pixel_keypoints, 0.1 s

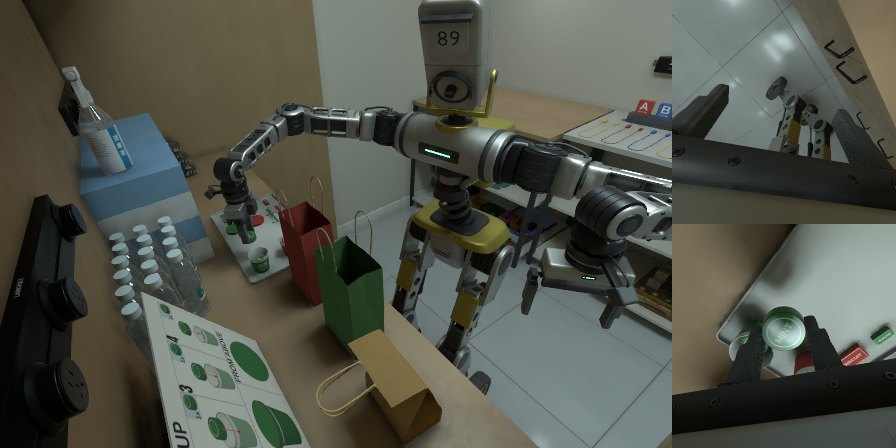R -258 30 1008, 9 81 58, 6 -58 81, 42. L 396 154 594, 9 81 57, -95 -11 31, 110. Base. Camera 1574, -9 -81 -57

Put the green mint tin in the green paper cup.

R407472465416534470419517465 L749553500 B500500500
